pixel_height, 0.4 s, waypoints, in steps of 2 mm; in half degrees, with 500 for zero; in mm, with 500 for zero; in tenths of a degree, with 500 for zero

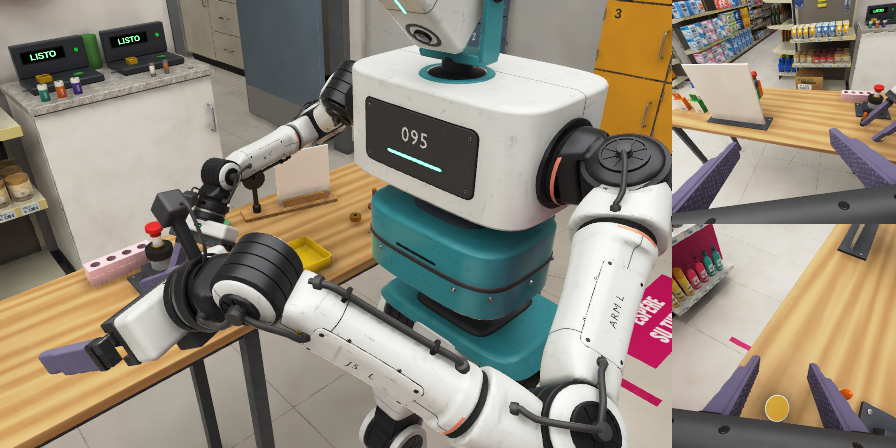R -323 672 858, -31 79 -53, -87 0 49, 68. L -271 401 481, -76 50 42, 48 0 88, 128. Base. Camera 1531, -2 51 86, 100 4 0

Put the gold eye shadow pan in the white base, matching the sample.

R196289429493470503500 B500500500
